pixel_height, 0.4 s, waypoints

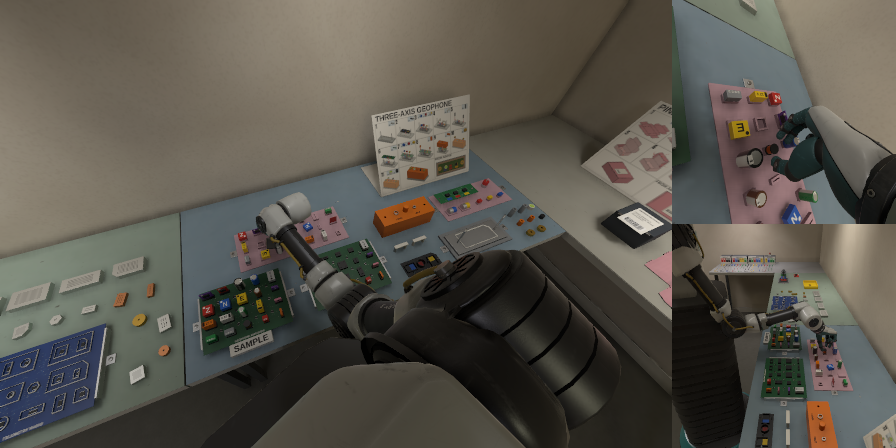R -202 691 507, 3 98 17, -91 -4 40, 28, tips 15 25 124, 24 68 125, 6 68 125, -10 40 66, -21 39 59. Base. Head -41 52. Camera 737, 0 79 62, 100 0 0

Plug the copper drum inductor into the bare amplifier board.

R275236026500500499501t500500500i500500500r500500500l500500500 B500500500
